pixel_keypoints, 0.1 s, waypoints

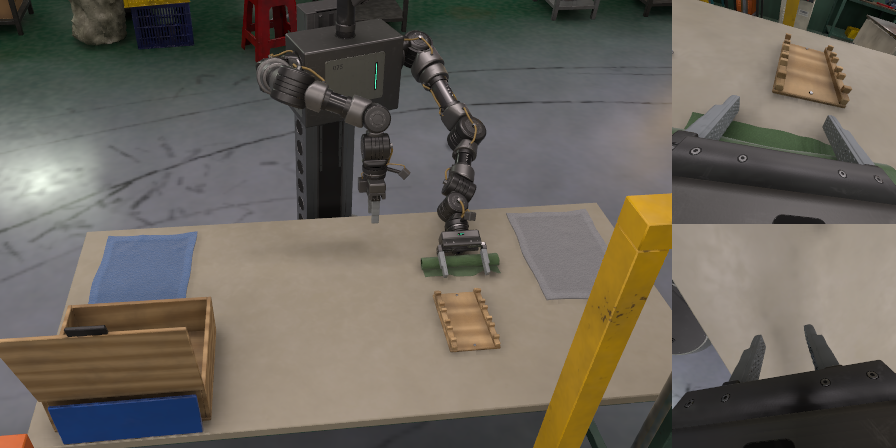R 107 -29 1853, 0 87 48, 11 48 -87, 51. L 365 133 1807, 10 87 -48, -99 6 -9, 109. Base. Camera 1259, 1 -78 -63

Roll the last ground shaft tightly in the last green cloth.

R537427500534475500538492500 L620514501606572501650568501 B499500501
